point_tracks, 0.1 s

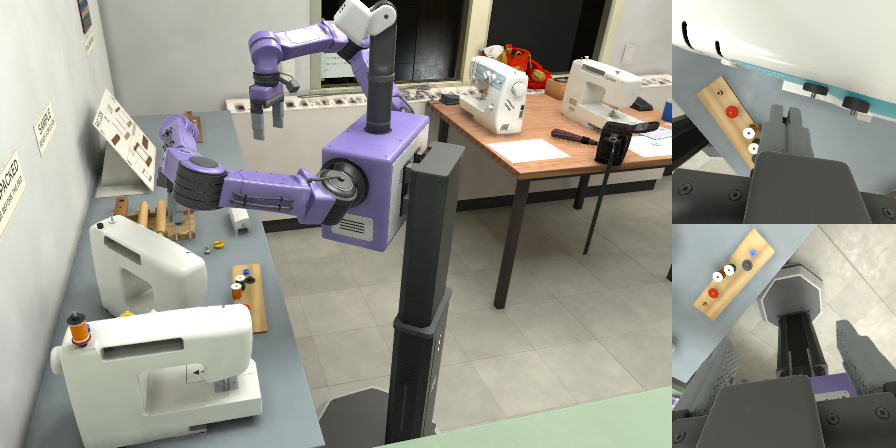R -181 -256 1516, -2 87 49, 40 -45 80, 94. L -401 -17 1407, -9 98 18, -83 -17 53, 5. Base. Camera 973, 2 -87 -49
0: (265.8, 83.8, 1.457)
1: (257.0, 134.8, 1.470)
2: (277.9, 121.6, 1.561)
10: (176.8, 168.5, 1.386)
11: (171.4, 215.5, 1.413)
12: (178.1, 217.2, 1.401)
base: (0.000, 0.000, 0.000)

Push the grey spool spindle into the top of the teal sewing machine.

0: (265.9, 83.8, 1.456)
1: (257.1, 134.8, 1.470)
2: (278.0, 121.6, 1.561)
10: (153.8, 153.8, 1.362)
11: (145.6, 200.2, 1.396)
12: (150.3, 202.5, 1.385)
